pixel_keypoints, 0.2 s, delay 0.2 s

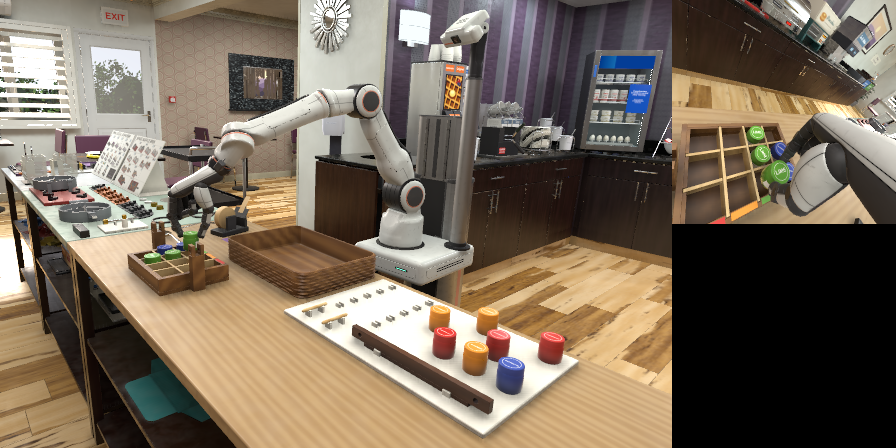R -410 21 1286, -4 97 26, -100 -6 6, 21, tips 21 37 176, 22 95 178, 9 64 89, -14 61 80, -31 59 72. Base. Camera 1248, 3 -97 -25

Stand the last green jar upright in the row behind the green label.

R354465507360526508351526507t501514497i502487497m500500500r500500500l501500500 B500500500
